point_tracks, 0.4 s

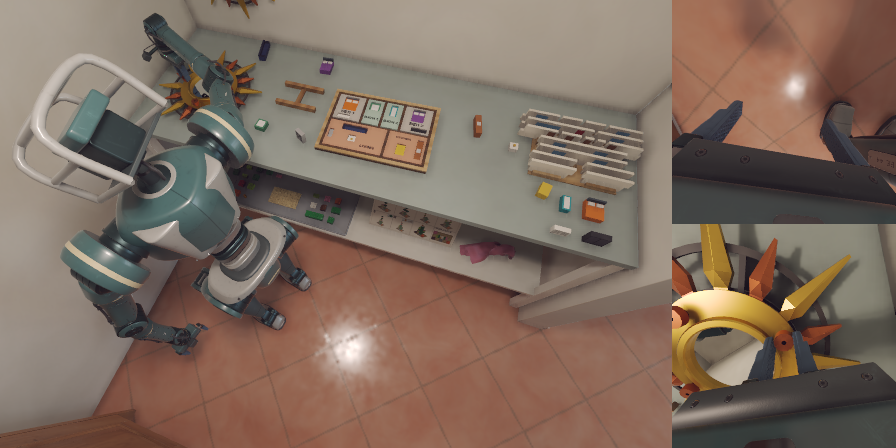R -612 -598 1307, 5 41 91, -78 -55 29, 26. L -624 520 1450, 5 42 91, 53 -78 33, 110. Base. Camera 1796, -5 -40 -91
0: (168.1, 47.9, 1.198)
1: (187.2, 77.1, 1.301)
2: (179.8, 72.4, 1.314)
10: (182.8, 336.6, 1.341)
11: (205.2, 326.3, 1.471)
12: (185.8, 352.5, 1.429)
base: (0.000, 0.000, 0.000)

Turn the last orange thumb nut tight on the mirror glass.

0: (168.8, 47.8, 1.198)
1: (183.0, 77.6, 1.301)
2: (184.9, 71.4, 1.315)
10: (182.8, 336.5, 1.341)
11: (205.2, 326.2, 1.471)
12: (185.8, 352.4, 1.429)
